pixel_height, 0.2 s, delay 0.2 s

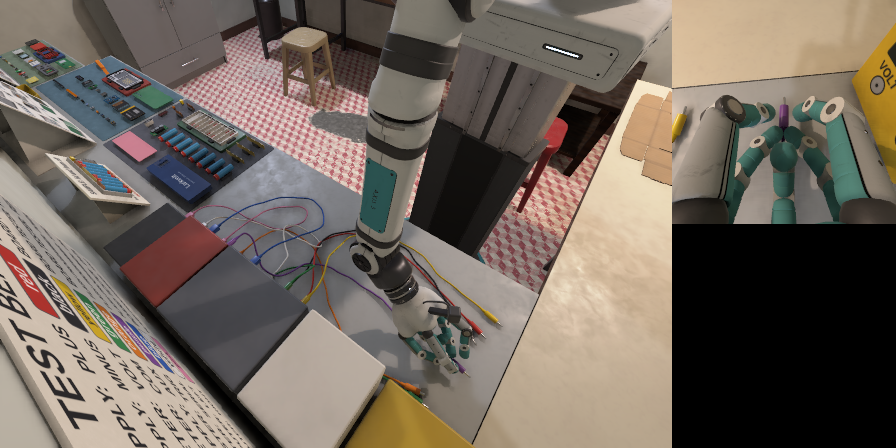R 193 631 155, 55 62 -56, -77 64 -6, 22, tips 0 -29 147, 27 -9 146, 5 6 146, 12 -17 93, -8 -3 147. Base. Camera 669, -2 80 60, 100 3 0

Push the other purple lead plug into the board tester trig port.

R444353041500508500499t500500500i500500500m499499499r500500500l502502499 B500500500
